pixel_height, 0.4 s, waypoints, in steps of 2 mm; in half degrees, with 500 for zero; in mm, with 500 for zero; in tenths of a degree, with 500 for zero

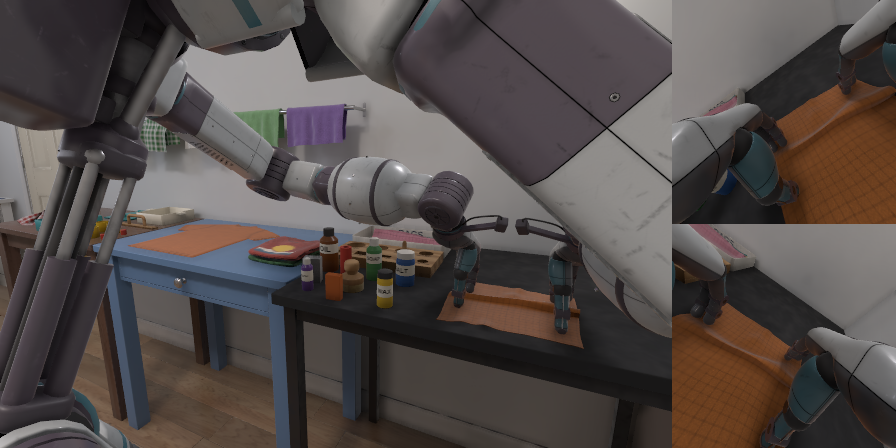R 443 322 669, 1 100 0, 50 -1 87, 119, tips 22 -14 151, 30 127 154, 6 142 151. L 279 320 758, 1 100 1, -49 1 -87, 64, tips 21 -15 153, 30 -100 154, 6 -100 154. Base. Camera 1120, 0 21 98, 100 1 0

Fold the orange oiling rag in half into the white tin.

R559309398500500500494t500500500i500504499m500487503 L462291399500500500501t500501501i500500500m500500500 B500500500
